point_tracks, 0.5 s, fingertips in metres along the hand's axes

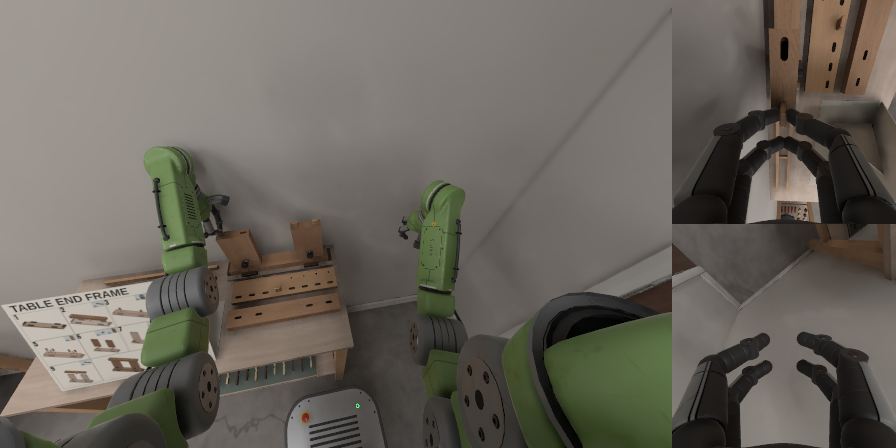R 266 36 759, 6 37 93, -91 -35 20, 29, tips 18 -23 147, 18 22 146, -18 23 146, -18 -23 147. L -392 23 713, -3 65 76, 18 76 -63, 2, tips 18 8 147, 18 -11 146, -18 -5 146, -18 6 146. Base. Camera 1663, 0 -66 -75
0: (424.3, 220.2, 0.648)
1: (420.6, 236.3, 0.754)
2: (406.3, 231.0, 0.764)
3 thumb: (0.018, -0.023, 0.147)
4 index: (0.018, 0.022, 0.146)
5 middle: (-0.018, 0.023, 0.146)
6 ring: (-0.018, -0.023, 0.147)
10: (194.9, 203.5, 0.622)
11: (211.2, 233.0, 0.706)
12: (212.4, 227.6, 0.720)
13 thumb: (0.018, 0.008, 0.147)
14 index: (0.018, -0.011, 0.146)
15 middle: (-0.018, -0.005, 0.146)
16 ring: (-0.018, 0.006, 0.146)
base: (0.000, 0.000, 0.000)

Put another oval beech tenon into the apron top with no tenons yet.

0: (424.4, 220.2, 0.648)
1: (420.7, 236.3, 0.754)
2: (406.2, 231.0, 0.764)
3 thumb: (0.019, -0.024, 0.146)
10: (196.5, 205.8, 0.629)
11: (212.4, 234.9, 0.713)
12: (213.6, 229.3, 0.728)
13 thumb: (0.018, 0.009, 0.147)
14 index: (0.018, -0.012, 0.147)
15 middle: (-0.018, -0.006, 0.146)
16 ring: (-0.018, 0.007, 0.146)
